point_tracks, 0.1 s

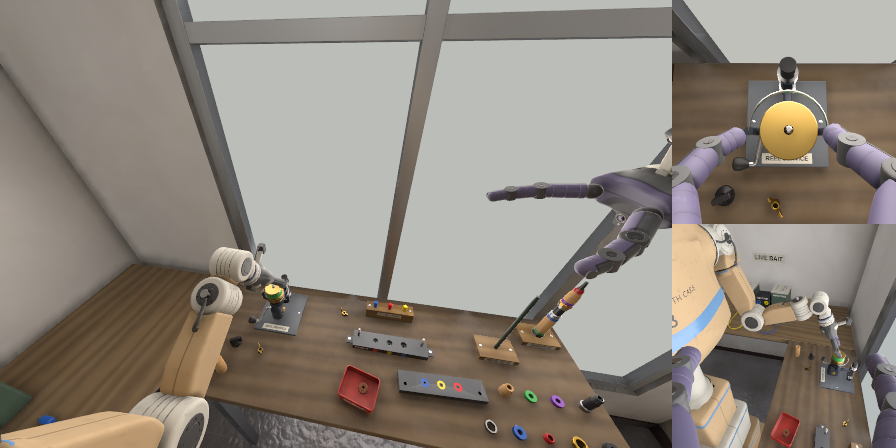R 246 -1 276, -95 27 15, -3 -57 82, 126, tips 0 -74 146, 0 74 147. L -204 186 691, 7 43 90, 99 6 -11, 61, tips 0 39 146, 0 -38 147. Base. Camera 740, 0 -81 -58
0: (647.7, 193.9, 0.258)
1: (591.6, 264.8, 0.216)
2: (497.4, 194.3, 0.336)
3: (0.000, -0.074, 0.146)
4: (0.000, 0.074, 0.147)
10: (253.2, 274.9, 0.582)
11: (281.5, 284.6, 0.686)
12: (256.4, 282.2, 0.695)
13: (0.000, 0.039, 0.146)
14: (0.000, -0.038, 0.147)
base: (0.000, 0.000, 0.000)

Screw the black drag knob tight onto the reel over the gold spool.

0: (647.9, 194.0, 0.258)
1: (591.7, 264.9, 0.216)
2: (497.5, 194.4, 0.336)
10: (239.8, 275.2, 0.564)
11: (271.5, 285.5, 0.667)
12: (244.2, 286.6, 0.672)
13: (0.000, 0.041, 0.146)
14: (0.000, -0.040, 0.147)
